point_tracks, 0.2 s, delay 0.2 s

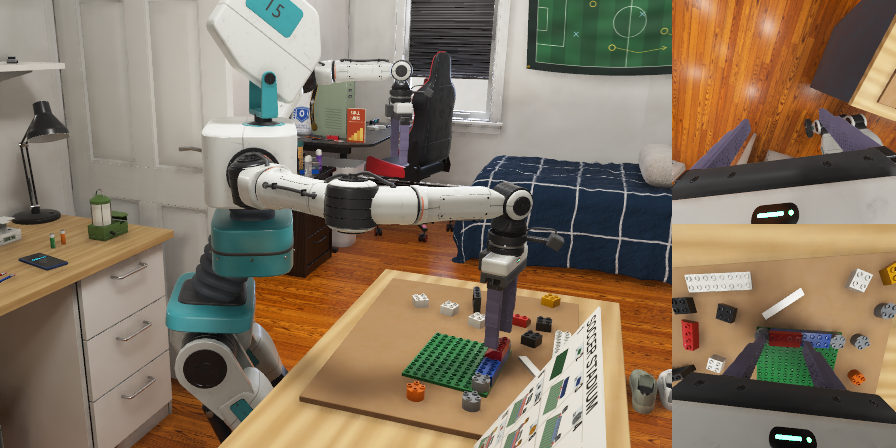R 310 208 1212, -1 96 28, -53 23 -82, 71. L 193 -208 1960, -1 96 28, 10 28 -96, 128. Base. Camera 610, 1 -96 -28
0: (502.9, 273.0, 1.178)
1: (505.0, 323.6, 1.249)
2: (489.5, 341.3, 1.174)
10: (399.1, 116.3, 1.927)
11: (402.4, 159.9, 1.889)
12: (393.0, 151.4, 2.031)
base: (0.000, 0.000, 0.000)

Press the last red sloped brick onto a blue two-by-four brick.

0: (506.4, 262.3, 1.199)
1: (516.9, 316.2, 1.254)
2: (484.6, 325.5, 1.210)
10: (399.2, 116.4, 1.927)
11: (402.5, 160.0, 1.890)
12: (393.1, 151.5, 2.031)
